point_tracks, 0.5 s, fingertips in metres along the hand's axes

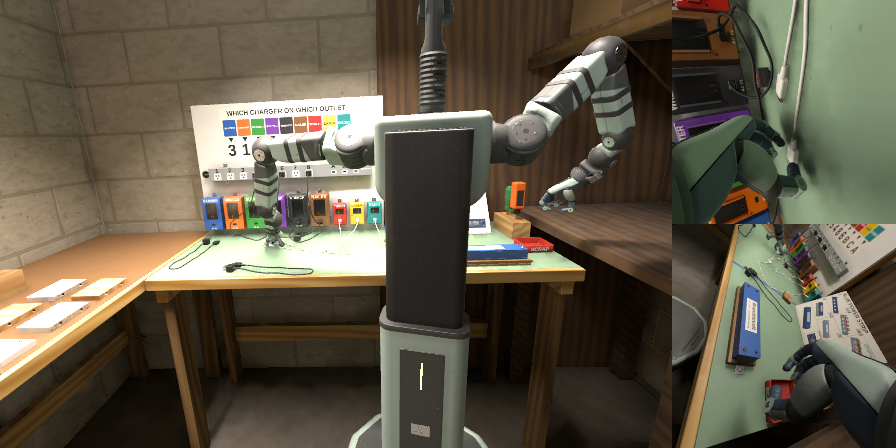R 704 -36 1084, 5 97 25, -74 -14 66, 14, tips 14 21 90, 14 58 91, 5 37 62, -9 33 55. L -283 89 1435, -56 68 47, -42 25 -87, 17, tips 14 -19 90, 14 -60 92, 6 -37 63, -8 -34 55. Base. Camera 447, -5 -97 -25
0: (559.7, 174.1, 1.054)
1: (561.6, 212.4, 1.073)
2: (549.1, 211.2, 1.096)
3 thumb: (0.014, 0.021, 0.090)
4 index: (0.014, 0.058, 0.091)
5 middle: (0.005, 0.037, 0.062)
6 ring: (-0.009, 0.033, 0.055)
10: (281.9, 224.6, 1.379)
11: (265.5, 245.3, 1.419)
12: (270.6, 242.6, 1.451)
13 thumb: (0.014, -0.019, 0.090)
14 index: (0.014, -0.060, 0.092)
15 middle: (0.006, -0.037, 0.063)
16 ring: (-0.008, -0.034, 0.055)
base: (0.000, 0.000, 0.000)

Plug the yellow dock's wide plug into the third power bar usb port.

0: (559.9, 174.1, 1.053)
1: (561.8, 212.4, 1.072)
2: (549.3, 211.1, 1.095)
3 thumb: (0.014, 0.020, 0.091)
10: (281.9, 227.0, 1.381)
11: (265.5, 247.6, 1.421)
12: (270.7, 244.9, 1.453)
15 middle: (0.006, -0.037, 0.062)
base: (0.000, 0.000, -0.001)
